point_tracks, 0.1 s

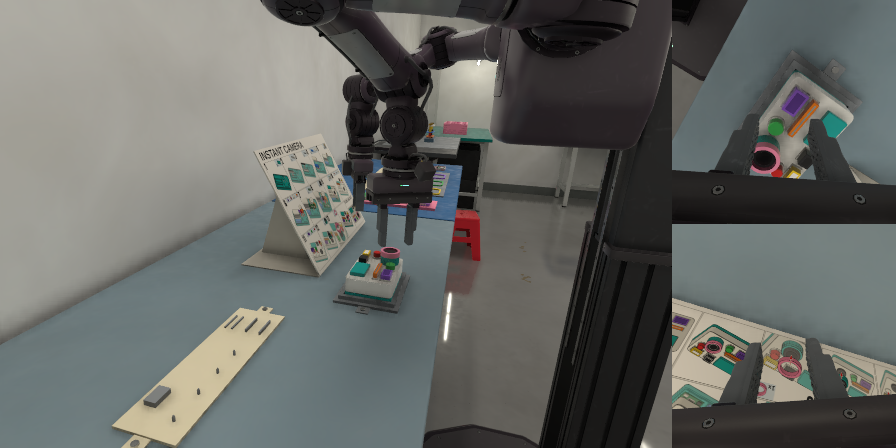R 58 -51 1080, -3 95 30, 10 31 -95, 36. L 111 27 780, -3 95 30, -98 4 -21, 42. Base. Camera 391, 3 -95 -31
0: (359.5, 156.9, 1.044)
1: (355.6, 200.4, 1.107)
2: (358.9, 206.1, 1.054)
10: (399.2, 174.2, 0.744)
11: (378.8, 238.3, 0.774)
12: (409.9, 236.7, 0.787)
base: (0.000, 0.000, 0.000)

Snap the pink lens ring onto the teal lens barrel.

0: (359.6, 156.9, 1.044)
1: (355.6, 200.5, 1.107)
2: (359.0, 206.1, 1.054)
10: (396.9, 173.8, 0.783)
11: (380.6, 234.5, 0.815)
12: (403.8, 233.3, 0.826)
